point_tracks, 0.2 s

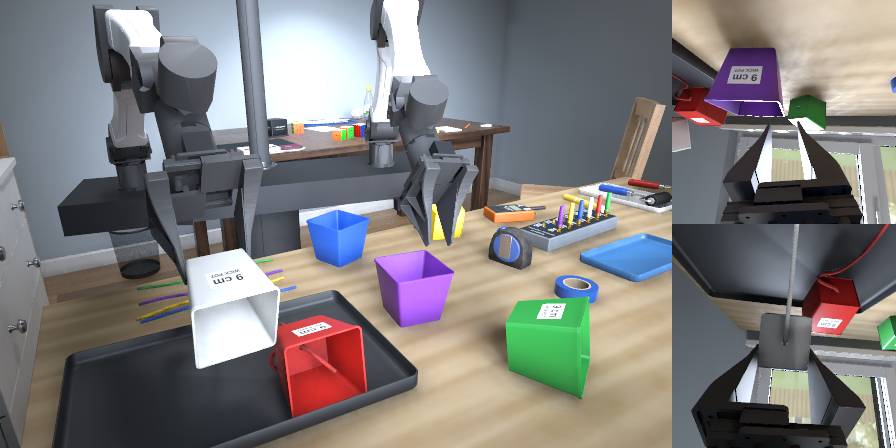R -131 47 494, 36 83 -42, 89 -17 42, 65. L 153 21 684, 17 84 -52, 95 0 31, 35. Camera 364, -3 -94 -34
0: (191.0, 178.6, 0.544)
1: (174.9, 274.1, 0.476)
2: (252.9, 257.8, 0.512)
10: (415.3, 175.2, 0.747)
11: (452.0, 236.9, 0.692)
12: (420.0, 237.3, 0.676)

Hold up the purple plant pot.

0: (197.0, 208.8, 0.546)
1: (179.2, 306.7, 0.475)
2: (254.5, 290.3, 0.505)
